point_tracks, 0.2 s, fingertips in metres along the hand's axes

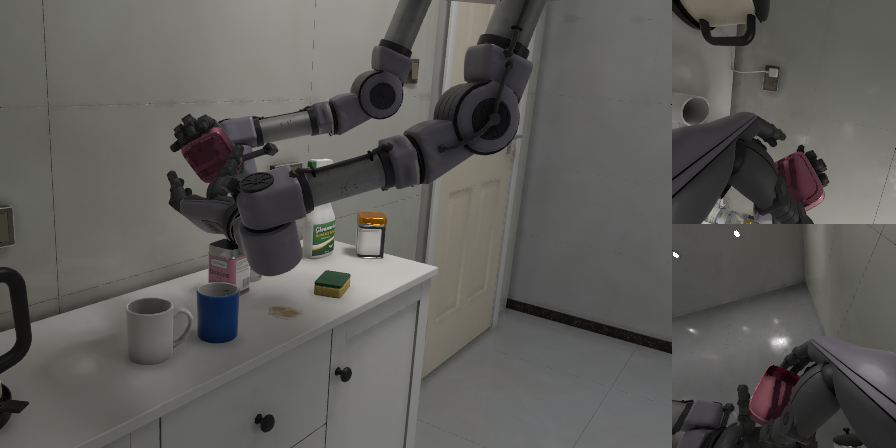R -197 -116 1039, 19 41 -89, -50 -74 -45, 75, tips 15 3 125, 25 92 126, 5 93 125, -15 92 122, -36 87 109. L -203 -90 999, -10 -74 66, 88 -37 -29, 96, tips 15 12 123, 26 -105 124, 5 -106 125, -16 -106 122, -40 -102 103. Base. Camera 530, 6 -97 -25
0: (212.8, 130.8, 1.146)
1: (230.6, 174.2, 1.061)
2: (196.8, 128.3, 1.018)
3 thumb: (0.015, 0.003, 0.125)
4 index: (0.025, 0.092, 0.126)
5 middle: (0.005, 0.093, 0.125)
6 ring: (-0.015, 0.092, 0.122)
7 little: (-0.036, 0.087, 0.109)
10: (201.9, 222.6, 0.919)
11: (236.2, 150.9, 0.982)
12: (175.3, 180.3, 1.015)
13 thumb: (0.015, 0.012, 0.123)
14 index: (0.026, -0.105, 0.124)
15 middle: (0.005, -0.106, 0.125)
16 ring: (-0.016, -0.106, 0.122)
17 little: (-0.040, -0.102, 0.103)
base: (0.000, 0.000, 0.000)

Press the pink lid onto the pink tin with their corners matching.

0: (212.9, 130.8, 1.146)
1: (228.1, 170.7, 1.057)
2: (199.7, 132.1, 1.021)
3 thumb: (0.020, 0.060, 0.110)
4 index: (0.023, 0.060, 0.123)
5 middle: (0.005, 0.074, 0.122)
6 ring: (-0.015, 0.084, 0.122)
7 little: (-0.037, 0.087, 0.109)
10: (205.0, 214.7, 0.936)
11: (238.5, 144.7, 0.999)
12: (178.4, 173.8, 1.033)
